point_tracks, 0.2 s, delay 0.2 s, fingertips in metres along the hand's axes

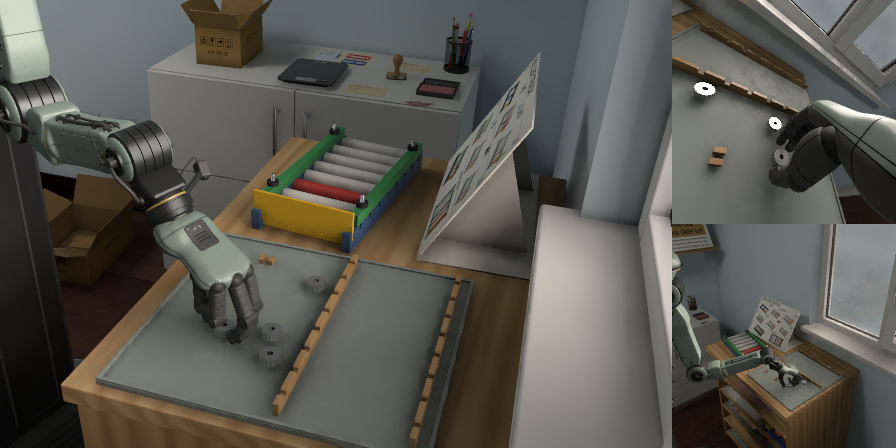R -158 136 1037, -2 87 49, 78 32 -53, 38, tips 20 27 149, 31 84 150, 8 84 150, -13 48 80. Base. Camera 668, 4 -87 -49
0: (218.4, 246.5, 0.979)
1: (208.8, 311.5, 1.053)
2: (237.7, 327.4, 1.022)
3 thumb: (0.020, 0.027, 0.149)
4 index: (0.031, 0.084, 0.150)
5 middle: (0.008, 0.084, 0.150)
6 ring: (-0.013, 0.048, 0.080)
base: (0.000, 0.000, 0.000)

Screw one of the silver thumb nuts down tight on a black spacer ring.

0: (218.4, 247.8, 0.980)
1: (211.0, 313.9, 1.051)
2: (235.5, 327.4, 1.025)
3 thumb: (0.020, 0.033, 0.149)
4 index: (0.031, 0.078, 0.150)
5 middle: (0.008, 0.079, 0.150)
6 ring: (-0.014, 0.048, 0.079)
